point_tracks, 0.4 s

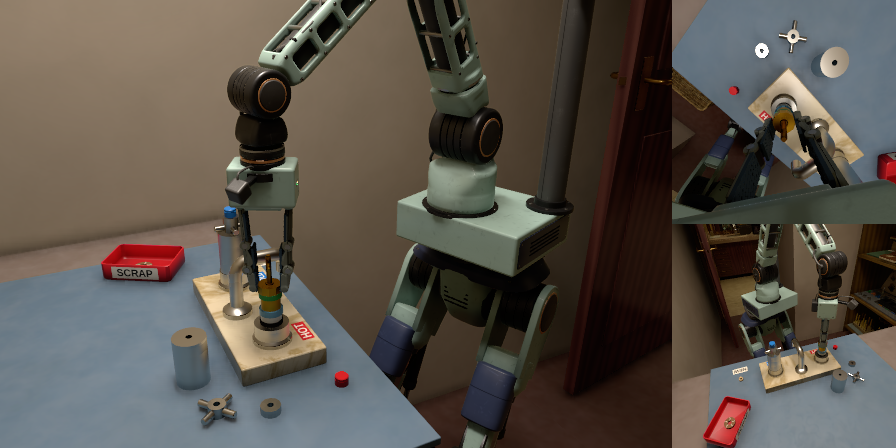R -102 80 908, 0 92 39, -100 -1 4, 34. Base. Camera 581, 0 -92 -39
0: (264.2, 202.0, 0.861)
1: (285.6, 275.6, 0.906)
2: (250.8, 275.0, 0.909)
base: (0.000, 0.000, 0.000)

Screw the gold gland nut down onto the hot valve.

0: (263.3, 202.5, 0.861)
1: (289.4, 276.1, 0.906)
2: (246.7, 275.4, 0.910)
